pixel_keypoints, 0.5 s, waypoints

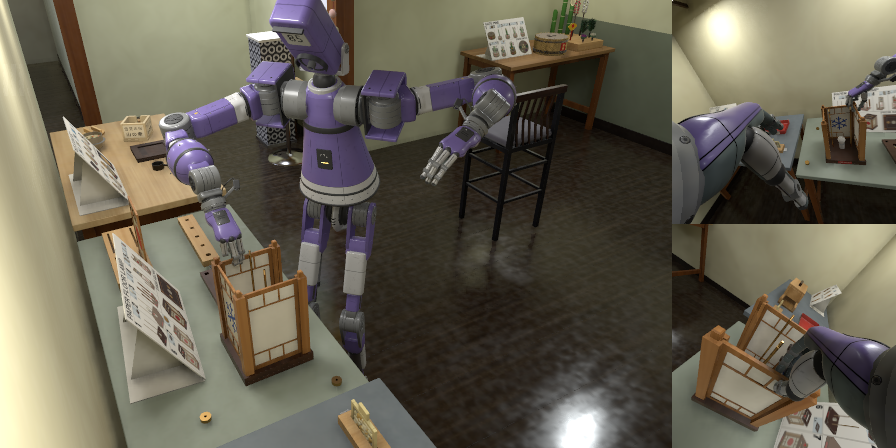R -268 91 1468, 7 88 47, 48 38 -79, 11, tips 15 34 124, 23 60 126, 6 60 125, -10 42 57. L 251 -129 1402, -40 80 44, 52 -20 83, 96, tips 15 12 123, 21 -106 124, 4 -106 125, -13 -107 122. Base. Camera 1095, -2 -86 -51

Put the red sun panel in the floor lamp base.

R376458507382513510385523503t500495500i500505500m500505500r500499509 L621362500 B500500500
